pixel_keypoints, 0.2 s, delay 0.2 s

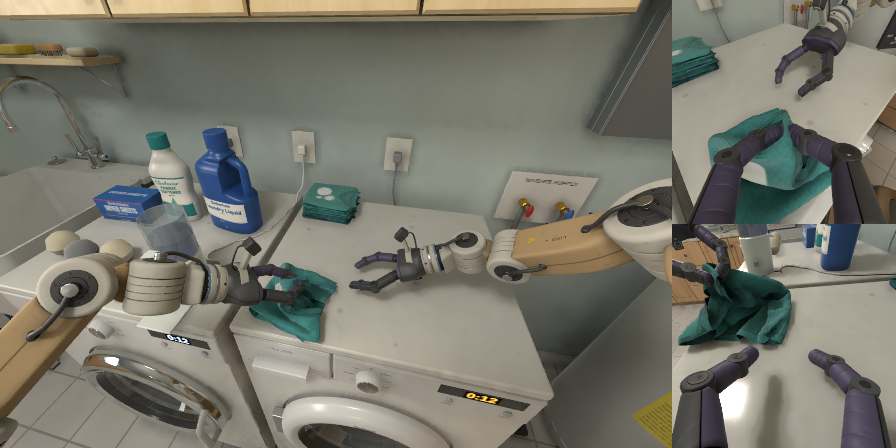R 52 115 615, -89 26 38, 23 -46 86, 53, tips 0 -35 146, 0 34 146. L -78 114 528, 70 13 70, 57 48 -67, 1, tips 0 10 144, 0 -7 144. Base. Head -9 36. Camera 491, 0 -81 -58

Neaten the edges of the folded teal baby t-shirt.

R566561474512592493518567474t500508500i500492500 L401587500461589504458581496t500485492i500522489 B500500500
